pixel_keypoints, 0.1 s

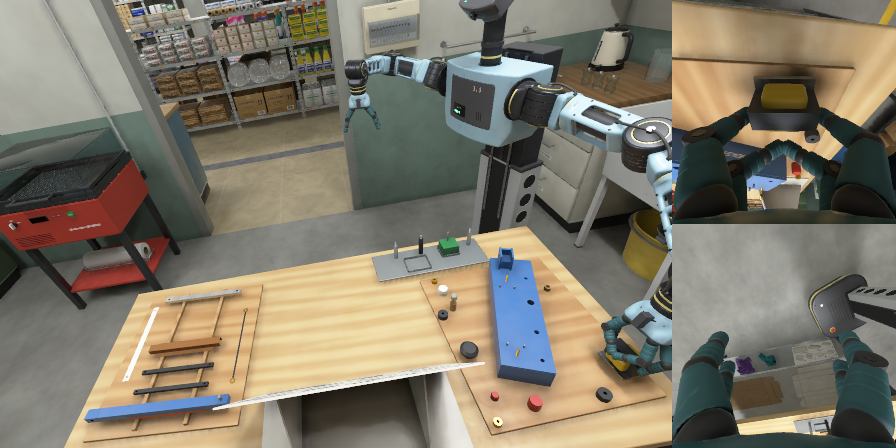R 107 -404 1401, 15 79 60, 98 -4 -18, 112, tips 19 -66 131, 19 66 131, -19 66 131, -19 -66 131. L 589 270 703, -20 82 54, 18 57 -80, 59, tips 19 38 130, 19 -37 131, -19 -6 123, -19 4 123. Base. Camera 770, -14 -79 -60

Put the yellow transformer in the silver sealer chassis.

R522309501509355501541350501i500500500 L823617481790697497768656481t500463488i500553476m500521487r500480487 B500500500
